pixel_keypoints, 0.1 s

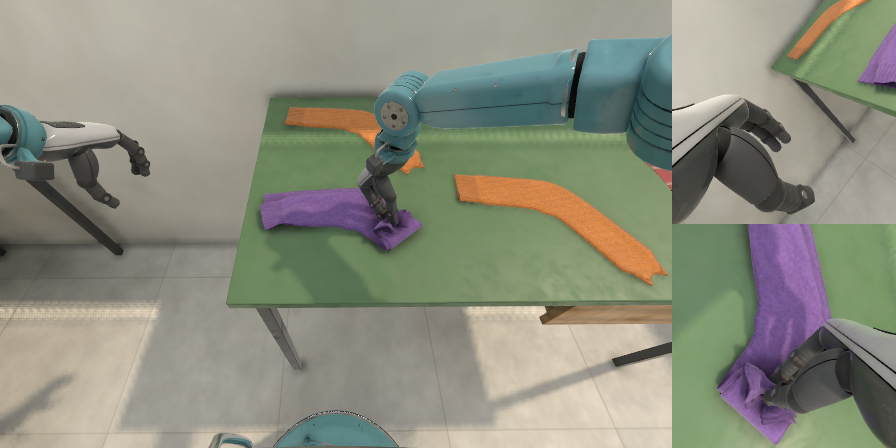R 101 -15 576, 37 83 41, -54 -17 82, 1, tips 15 35 126, 21 51 126, 5 51 125. L -339 -65 483, 0 58 81, -25 79 -57, 56, tips 15 -11 124, 21 -82 125, 4 -82 125. Base. Head 0 54. Camera 1288, 0 -58 -81

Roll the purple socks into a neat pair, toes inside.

R531401497554487501548485493t502522491i499490495m500499498 L239343500275467497306414503t500500500i499500500m500500500
